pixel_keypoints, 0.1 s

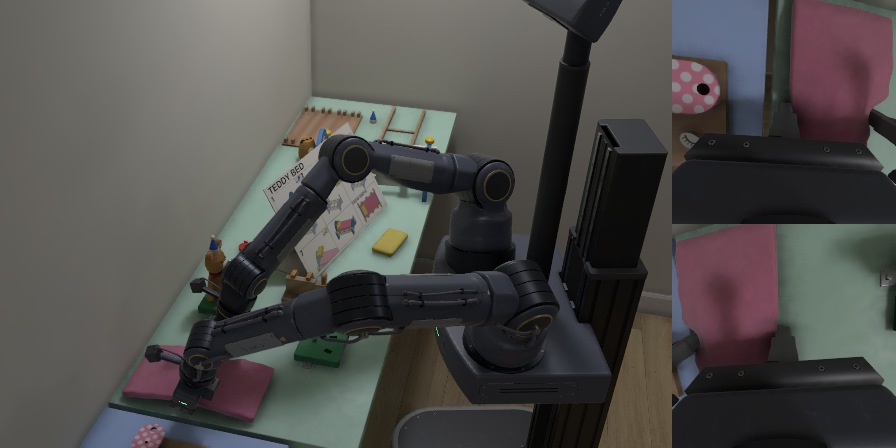R -258 279 1665, -37 79 49, 25 -43 87, 0. L -295 357 1550, -30 64 70, 25 -66 71, 0. Base. Camera 1191, 0 -82 -57

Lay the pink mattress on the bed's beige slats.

R395634499375700499378692499 L360723500352763500348775500 B500500500
